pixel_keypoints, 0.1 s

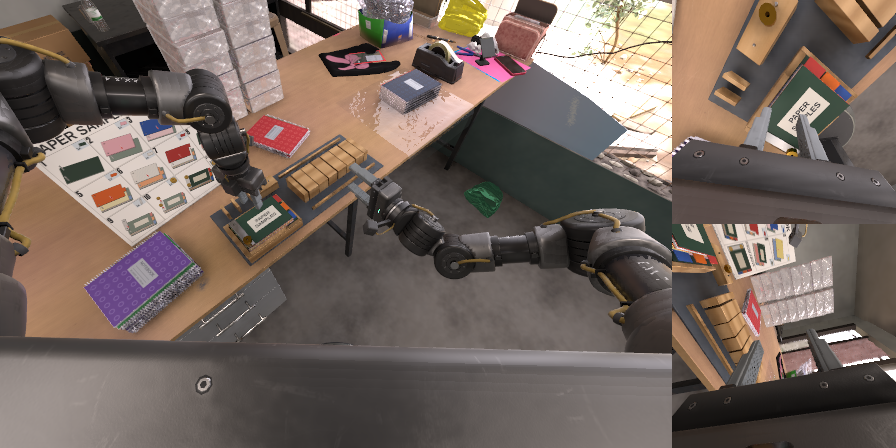R 45 -111 647, -66 -64 39, 0 -53 -85, 60. L -225 -60 697, 0 53 85, 92 34 -21, 35. Base. Camera 1427, 0 -52 -85

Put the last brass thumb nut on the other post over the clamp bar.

R553476500 L402407519427453528406456507
